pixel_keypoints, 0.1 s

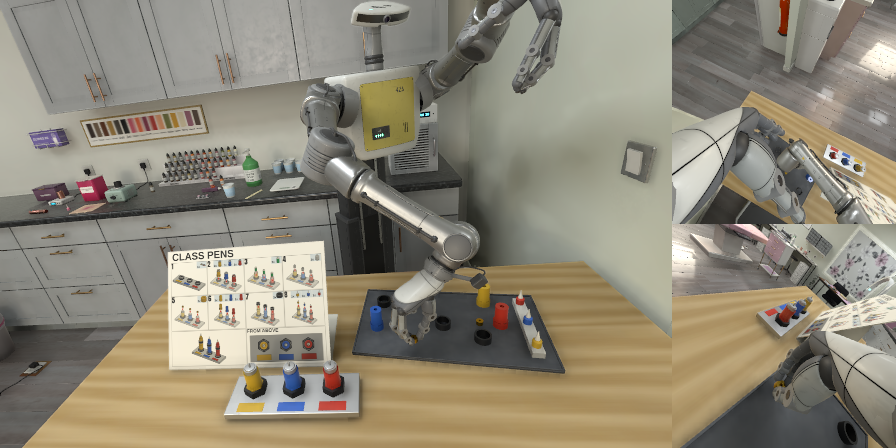R 174 245 741, 13 91 40, -98 18 -11, 6, tips 17 40 133, 26 63 135, 7 62 135, -11 47 60. L 251 -266 542, -58 69 44, -59 -73 36, 104, tips 9 10 133, 25 -112 135, 6 -113 135, -11 -113 131. Base. Camera 593, -12 -91 -40

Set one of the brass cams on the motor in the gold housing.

R556597466564664469555668468t500516494i498491497m499492497r500499500 L717146500 B500500500
